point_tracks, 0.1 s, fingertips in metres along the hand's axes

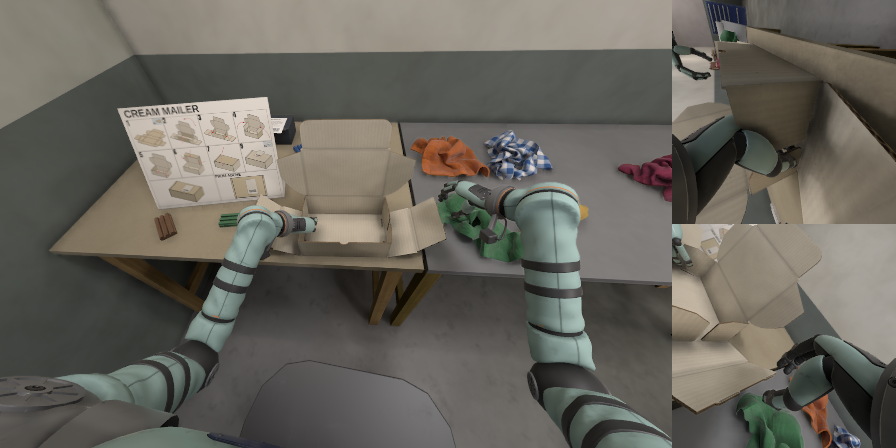R 283 -45 560, -6 32 95, -43 -86 26, 35, tips 13 15 105, 18 63 106, 3 64 106. L -91 -1 669, -9 -11 99, -100 0 -9, 0, tips 10 -32 104, 19 -42 104, 2 -43 105. Base. Head 10 44. Camera 553, -3 -61 -80
0: (480.6, 181.0, 0.447)
1: (454.5, 214.3, 0.553)
2: (442.0, 195.7, 0.568)
3 thumb: (0.013, 0.015, 0.105)
4 index: (0.018, 0.063, 0.106)
5 middle: (0.003, 0.064, 0.106)
10: (302.2, 228.0, 0.550)
11: (301.2, 222.8, 0.668)
12: (307.9, 222.8, 0.669)
13 thumb: (0.010, -0.032, 0.104)
14 index: (0.019, -0.042, 0.104)
15 middle: (0.002, -0.043, 0.105)
base: (0.000, 0.000, 0.000)
head: (0.174, 0.767)

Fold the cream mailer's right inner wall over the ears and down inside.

0: (483.2, 194.1, 0.471)
1: (456.9, 222.9, 0.578)
2: (447.2, 204.0, 0.593)
4 index: (0.019, 0.064, 0.106)
10: (302.2, 231.5, 0.557)
11: (301.1, 224.6, 0.675)
12: (308.0, 224.6, 0.677)
13 thumb: (0.015, -0.053, 0.095)
14 index: (0.017, -0.030, 0.099)
15 middle: (0.004, -0.035, 0.102)
